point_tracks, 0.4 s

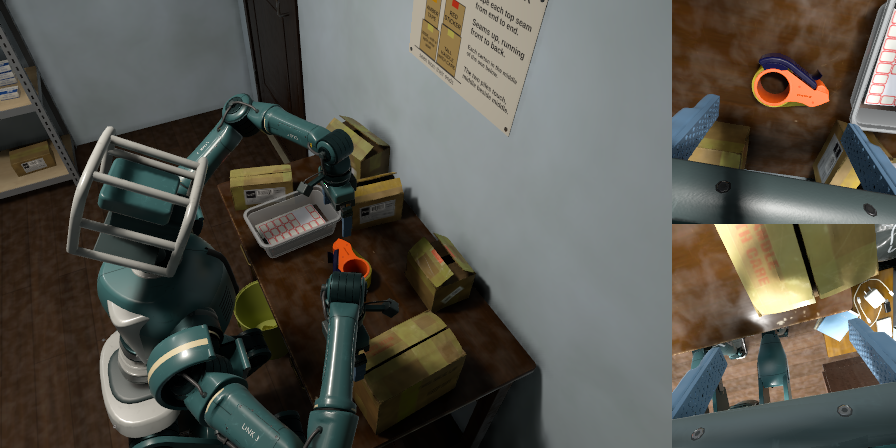R 22 257 1015, 2 68 73, 38 67 -64, 110. L 2 -21 1210, 2 68 73, -38 -67 64, 110. Base. Camera 1895, -2 -68 -73
0: (345.5, 316.9, 0.928)
1: (333.6, 323.5, 1.057)
2: (358.6, 376.7, 0.974)
10: (335.1, 177.1, 1.122)
11: (326.1, 197.1, 1.251)
12: (346.4, 232.5, 1.168)
base: (0.000, 0.000, 0.000)

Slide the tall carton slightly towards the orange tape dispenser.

0: (345.1, 316.6, 0.928)
1: (333.3, 323.2, 1.057)
2: (358.2, 376.4, 0.974)
10: (334.7, 176.9, 1.122)
11: (325.8, 197.0, 1.251)
12: (346.1, 232.3, 1.169)
base: (0.048, -0.033, 0.037)
